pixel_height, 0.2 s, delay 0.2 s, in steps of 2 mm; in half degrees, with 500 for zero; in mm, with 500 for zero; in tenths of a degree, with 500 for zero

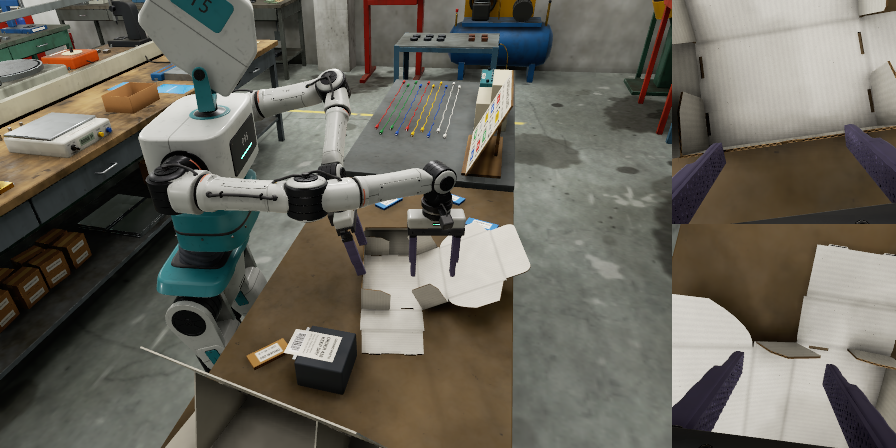R 200 765 958, 0 100 0, -100 0 8, 84. L 28 815 1101, 27 96 -2, -8 0 -100, 127. Base. Camera 1700, -3 54 84, 100 5 0

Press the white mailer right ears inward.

R428283445500500500516 L361258436501500501501 B500500500
